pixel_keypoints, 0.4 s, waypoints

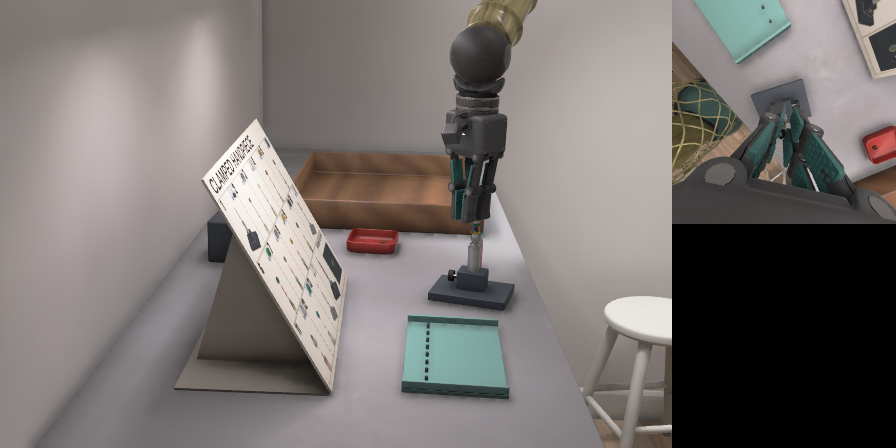R 206 -24 1348, -2 96 28, -58 -24 78, 10. Camera 497, 2 -96 -28

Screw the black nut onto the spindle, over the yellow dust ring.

R637357507631475507633469507
